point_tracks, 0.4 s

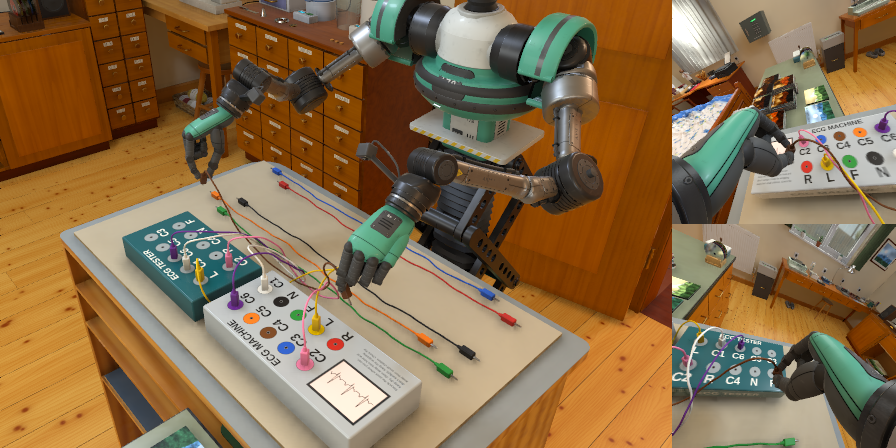R -276 -107 1257, -6 95 31, -92 7 -39, 0, tips 18 36 124, 18 58 125, 7 45 62, -10 43 56, -22 42 51. L 18 91 942, -33 79 51, 50 -31 81, 0, tips 15 -36 124, 17 -58 125, 7 -45 63, -10 -43 56, -22 -42 51. Camera 1613, 2 -83 -55
0: (202.1, 113.5, 1.220)
1: (207.2, 171.3, 1.261)
2: (197.4, 171.6, 1.253)
3: (0.018, 0.036, 0.124)
4: (0.018, 0.058, 0.125)
5: (0.007, 0.045, 0.062)
6: (-0.010, 0.043, 0.056)
7: (-0.022, 0.042, 0.051)
10: (374.3, 220.3, 0.880)
11: (349.5, 279.0, 0.950)
12: (343.2, 284.0, 0.934)
13: (0.015, -0.036, 0.124)
14: (0.017, -0.058, 0.125)
15: (0.007, -0.045, 0.063)
16: (-0.010, -0.043, 0.056)
17: (-0.022, -0.042, 0.051)

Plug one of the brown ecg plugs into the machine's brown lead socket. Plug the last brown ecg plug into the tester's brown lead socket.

0: (198.4, 130.4, 1.208)
1: (205.4, 190.2, 1.207)
2: (195.1, 190.4, 1.203)
3: (0.022, 0.062, 0.112)
4: (0.020, 0.034, 0.113)
7: (-0.021, 0.042, 0.051)
10: (333.6, 231.2, 0.888)
11: (288.9, 271.2, 0.961)
12: (284.3, 277.9, 0.944)
13: (0.020, -0.063, 0.112)
14: (0.021, -0.031, 0.112)
